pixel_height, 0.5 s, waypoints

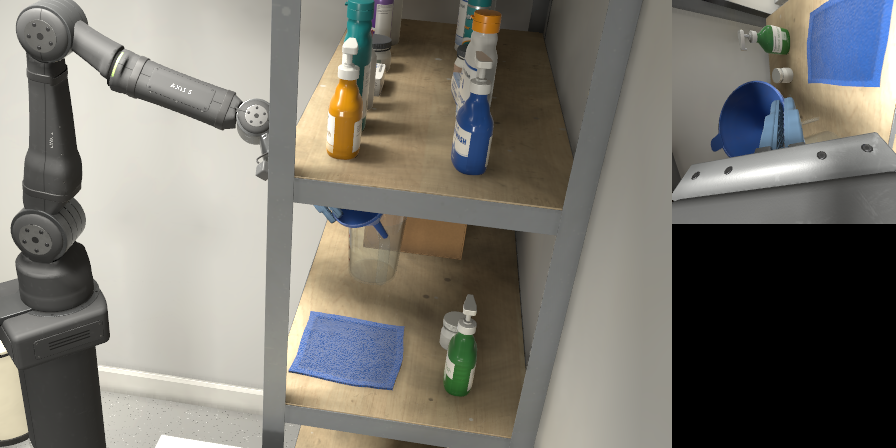R 40 716 1304, 68 59 -43, -69 72 -9, 4. Camera 936, 3 49 87, 100 -6 0

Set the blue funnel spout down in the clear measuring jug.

R345187242472473504496
